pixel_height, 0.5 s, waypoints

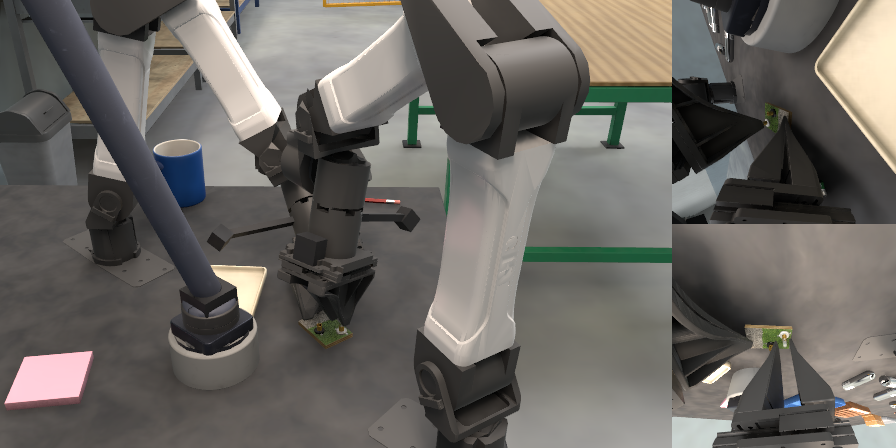R 3 473 646, -16 96 -21, 79 0 -61, 15. L -41 491 677, 28 57 -77, -19 82 54, 0. Camera 505, 0 48 88, 100 1 0

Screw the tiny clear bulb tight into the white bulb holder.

R342314031500589499485 L305310014500500500500
